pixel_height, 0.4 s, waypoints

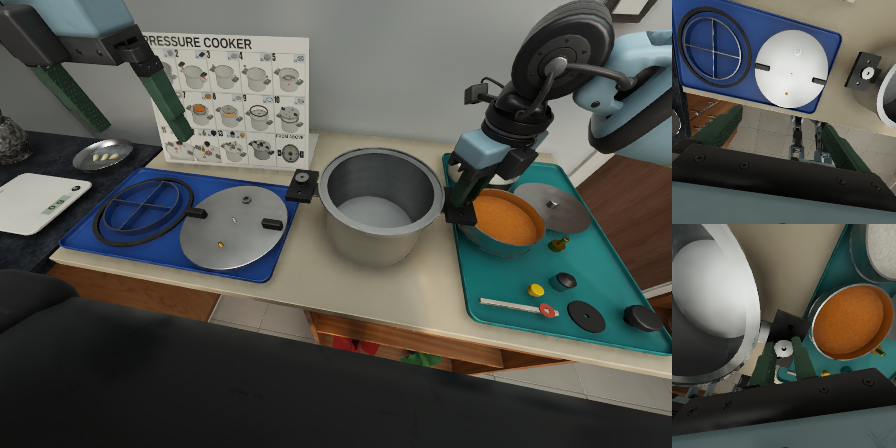R 225 286 275, 0 100 1, 91 -1 41, 23. L -247 151 268, 0 100 0, 98 0 -18, 110. Base. Camera 421, 0 80 60, 100 0 0

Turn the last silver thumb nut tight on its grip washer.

R463195134501608501477 L137123270 B500500500
